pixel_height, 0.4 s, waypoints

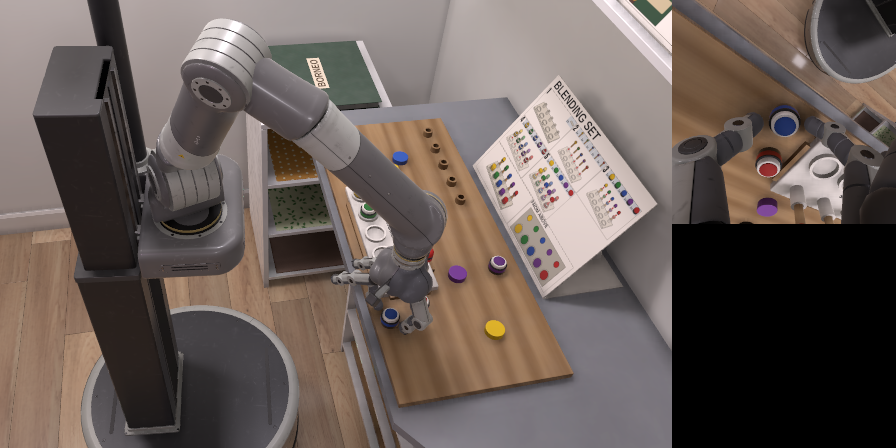R 182 1052 751, -3 100 3, -72 -4 70, 48, tips 0 -36 176, 30 125 157, 0 35 178, -30 125 157. Base. Camera 1098, 5 73 68, 100 -7 0

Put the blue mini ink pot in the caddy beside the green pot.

R391313044499500500490t500504500i500500500m500495500r500500500 B500500501
